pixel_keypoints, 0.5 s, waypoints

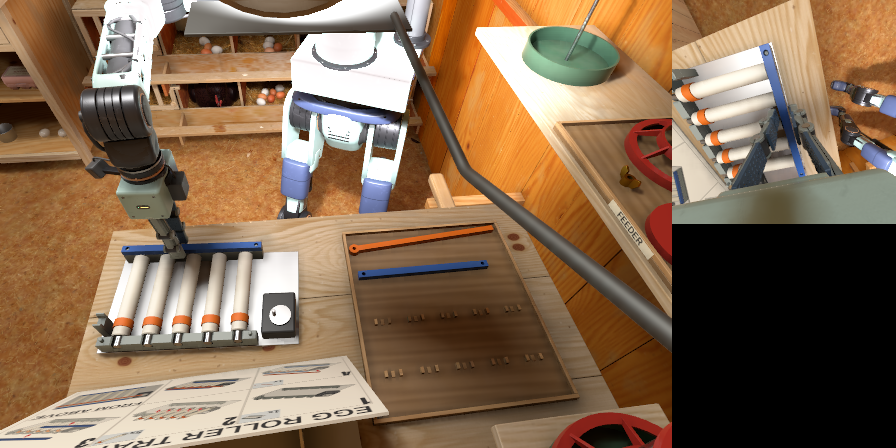R -290 34 730, -4 63 78, -7 -78 62, 22. Base. Camera 662, 4 -62 -78

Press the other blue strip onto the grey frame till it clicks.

R320438459339523464344495465 B500500500
